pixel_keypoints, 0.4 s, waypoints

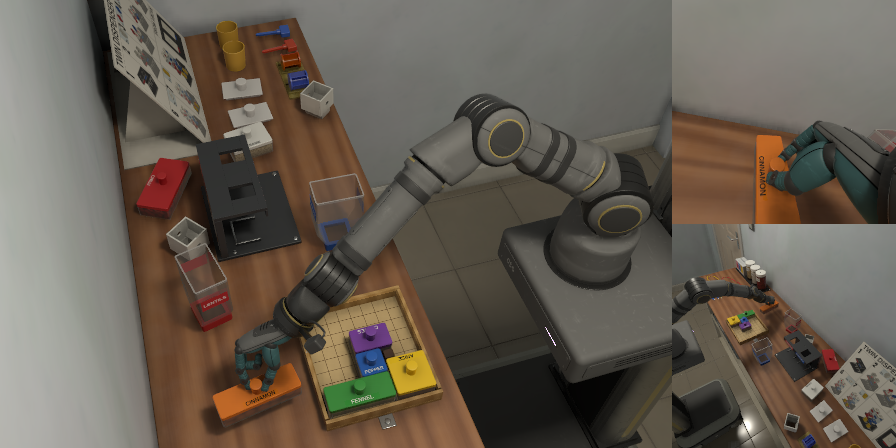R -124 247 1122, -6 92 40, -99 -10 8, 5, tips 13 26 105, 13 50 106, 6 37 56. Base. Camera 1962, -1 -64 -77

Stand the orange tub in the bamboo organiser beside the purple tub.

R480587491466687495455677500t501509498i501492498m500500500 B500500500
